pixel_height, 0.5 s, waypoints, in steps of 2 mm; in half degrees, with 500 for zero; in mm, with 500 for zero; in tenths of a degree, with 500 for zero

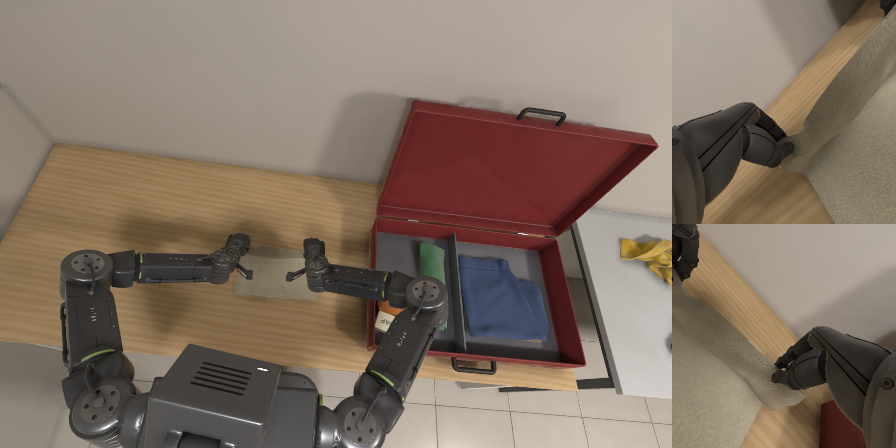R 35 1059 426, -2 98 19, -10 -19 98, 0, tips 13 32 105, 19 43 106, 2 41 106, -11 38 103, -23 40 92. L -166 1089 442, 5 98 19, -23 19 -95, 0, tips 16 -39 102, 13 -51 105, 3 -48 105, -11 -44 102, -23 -45 92. Base. Camera 1965, 11 89 45, 99 -12 0

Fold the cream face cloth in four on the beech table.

R306265445510500502501t505534481i496479489m503490494r500500500 L244257433510500497500t501479487i503519493m501508496r500500500 B500500500
